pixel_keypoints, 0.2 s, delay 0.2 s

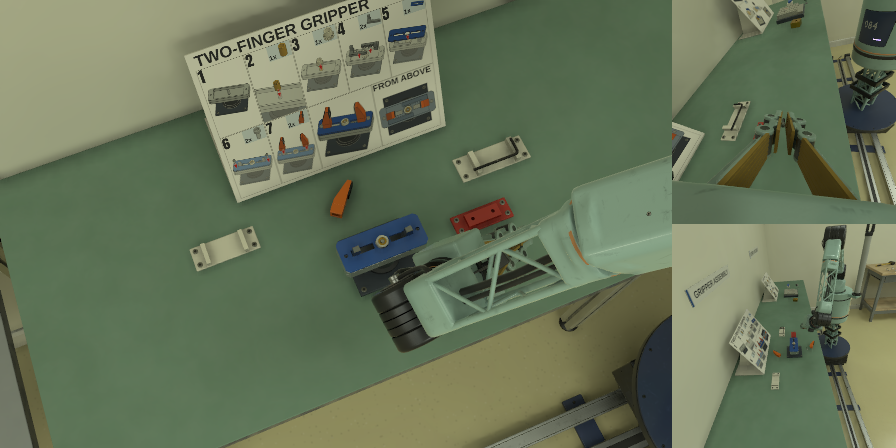R 302 27 1239, 59 -26 76, 39 92 1, 8. Base. Camera 1244, -1 -37 -93

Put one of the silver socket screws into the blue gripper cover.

R632546479662511483663529485
